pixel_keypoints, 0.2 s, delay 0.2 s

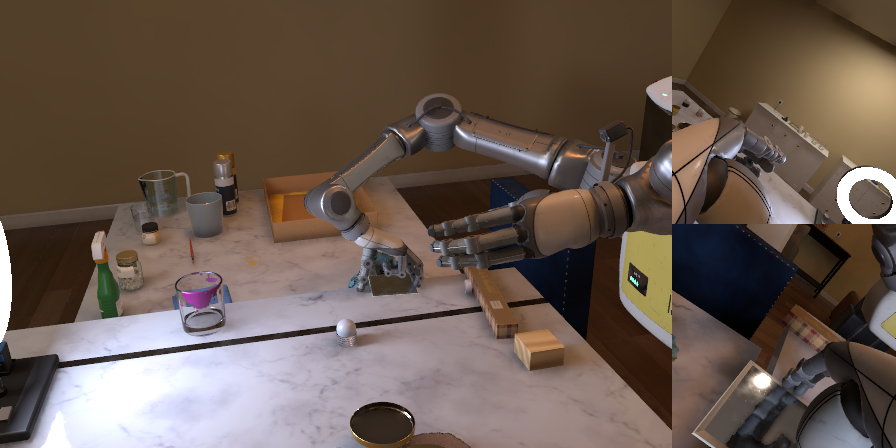R 115 128 1477, 7 92 38, 99 -10 5, 104, tips 9 -10 133, 26 112 135, 7 113 136, -11 43 71. L 157 1 816, -77 11 63, 59 -25 77, 104, tips 9 10 133, 25 -112 135, 6 -113 135, -11 -113 131. Camera 1619, -5 -92 -38

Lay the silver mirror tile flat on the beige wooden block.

R551499523525574523580569521t500500501i500501500m500499500r500500500 L723482500648482500603519500
